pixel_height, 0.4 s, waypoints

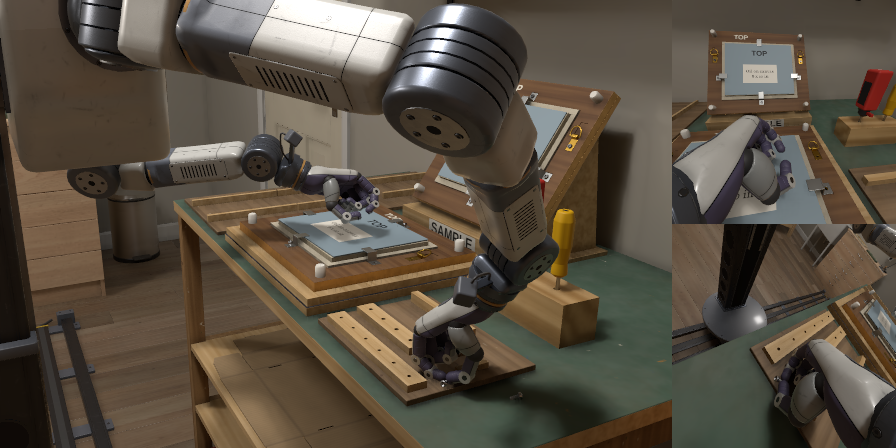R 147 486 826, 11 99 -8, -78 13 62, 0, tips 18 38 106, 20 52 107, 6 43 67, -10 40 60, -21 40 54. L 55 385 1245, 54 73 -42, -78 24 -58, 4, tips 17 -33 107, 18 -61 108, 7 -43 74, -10 -40 66, -22 -39 59. Base. Camera 493, 0 30 95, 100 0 0

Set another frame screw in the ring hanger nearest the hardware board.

R447373023500500500500t500503498i500498499m500501497r500501499l500501499 L365217108500500500499t500500500i500500500m500500500r500500500l500500499 B500500500
